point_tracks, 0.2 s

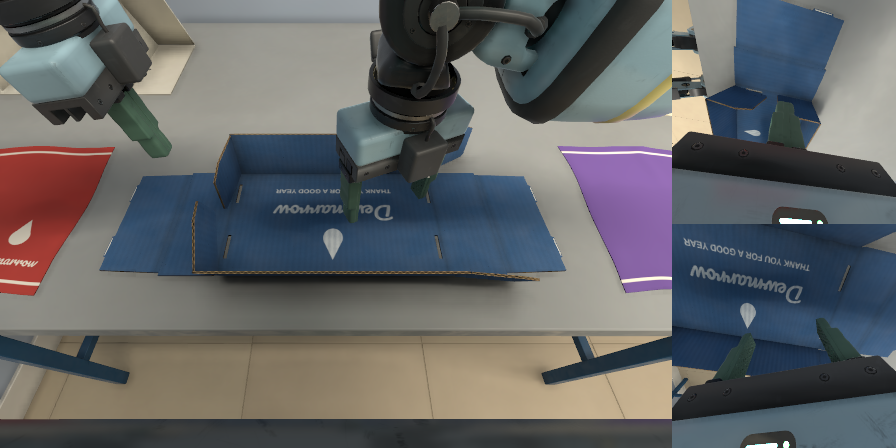R 59 -30 361, -1 56 83, 92 -32 23, 81. L -201 -89 344, 15 55 82, 0 -83 56, 0. Base. Head 0 56. Camera 364, 0 -56 -83
0: (405.7, 108.0, 0.261)
1: (346.1, 210.6, 0.349)
2: (422.2, 184.2, 0.372)
10: (61.1, 28.3, 0.246)
11: (158.1, 137.3, 0.350)
12: (152.3, 149.6, 0.339)
base: (0.000, 0.000, 0.000)
head: (0.000, 0.979)

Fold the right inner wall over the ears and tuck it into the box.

0: (405.8, 109.4, 0.252)
1: (347.6, 219.2, 0.337)
2: (419.1, 183.2, 0.367)
10: (29.5, 32.0, 0.244)
11: (140.6, 139.7, 0.348)
12: (134.1, 152.3, 0.336)
